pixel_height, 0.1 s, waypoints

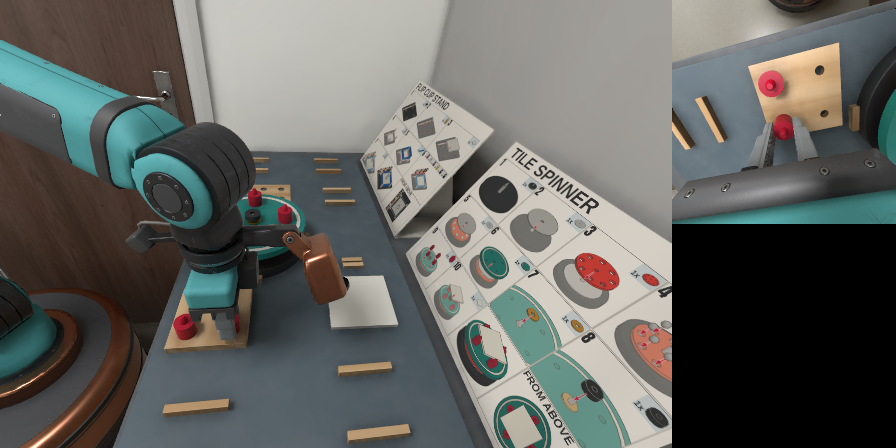R -120 373 271, 0 100 0, -13 0 99, 25. Base. Camera 422, 4 59 81, 100 -7 0

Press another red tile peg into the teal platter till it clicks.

R226309071500501500475 B500500500
